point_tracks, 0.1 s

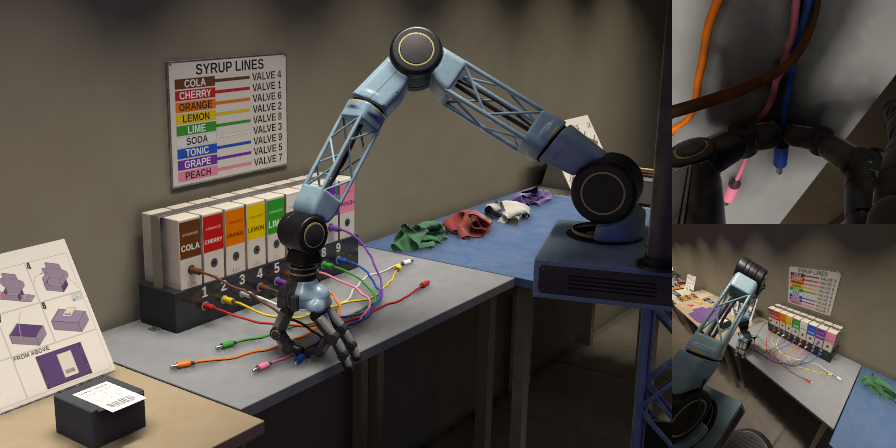R -67 288 2062, 1 98 21, 95 5 -30, 1, tips 0 -14 158, 30 107 170, 0 10 160, -30 107 170. Base. Camera 781, 0 -97 -24
0: (303.0, 302.0, 2.036)
1: (299.7, 354.2, 2.065)
2: (308.7, 355.1, 2.058)
3: (0.000, -0.014, 0.158)
4: (0.030, 0.107, 0.170)
5: (0.000, 0.010, 0.160)
6: (-0.030, 0.107, 0.170)
base: (0.000, 0.000, 0.000)

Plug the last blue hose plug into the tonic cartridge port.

0: (303.3, 292.5, 2.037)
1: (301.3, 345.4, 2.063)
2: (309.8, 346.1, 2.056)
3: (0.000, -0.004, 0.152)
4: (0.030, 0.101, 0.173)
5: (0.000, -0.005, 0.151)
6: (-0.030, 0.102, 0.173)
